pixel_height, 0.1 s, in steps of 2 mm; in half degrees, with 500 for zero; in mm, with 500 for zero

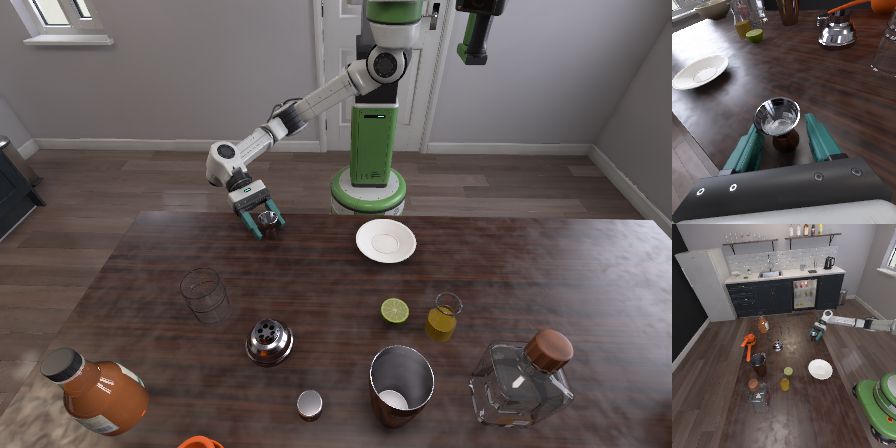R -178 602 602, 56 50 -66, -76 1 -65, 58. Camera 1549, -1 70 71, 100 1 0

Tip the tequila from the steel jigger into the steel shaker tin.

R269228473500500500460
